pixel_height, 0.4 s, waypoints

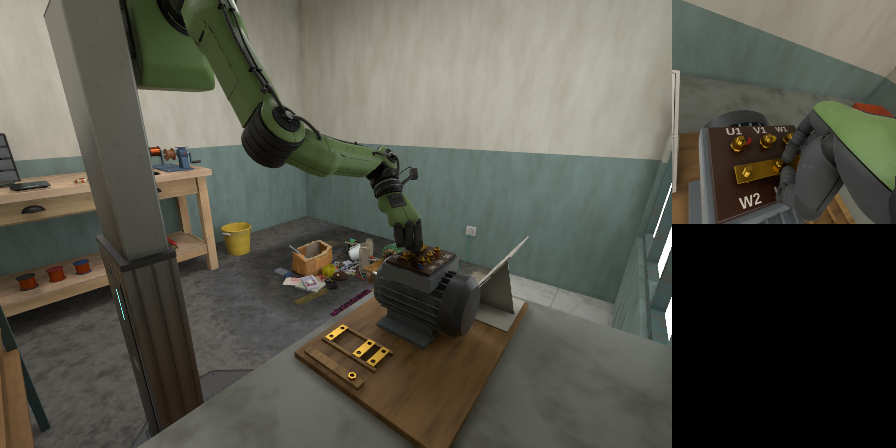R 165 282 627, 17 98 -8, 14 -11 -98, 0, tips 13 36 105, 19 56 107, 6 44 63, -10 42 56. Base. Camera 469, 0 32 95, 100 1 0

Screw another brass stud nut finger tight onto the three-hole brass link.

R414251189501547485500t508517489i504484488m500500500r500499500 B500500500
